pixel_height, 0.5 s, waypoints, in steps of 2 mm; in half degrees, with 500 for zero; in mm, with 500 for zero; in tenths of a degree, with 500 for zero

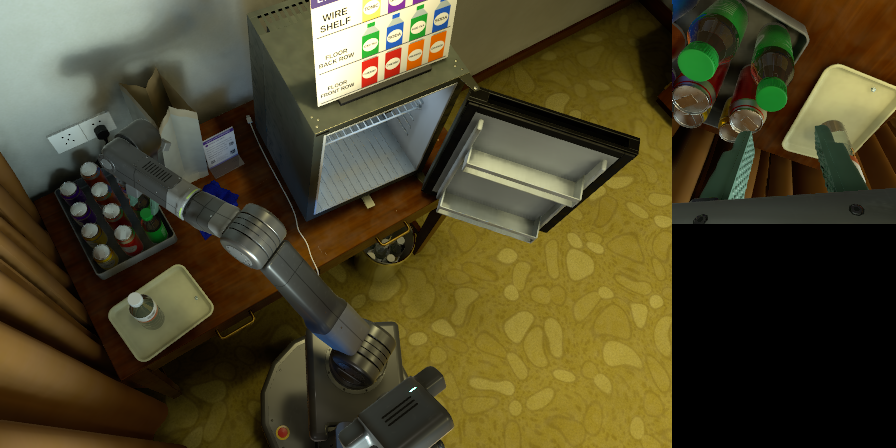R -368 1343 590, -12 95 -28, 92 0 -39, 48. Base. Camera 2343, 8 92 38, 100 -9 0

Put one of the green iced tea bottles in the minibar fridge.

R143200493506490497500 B500500500
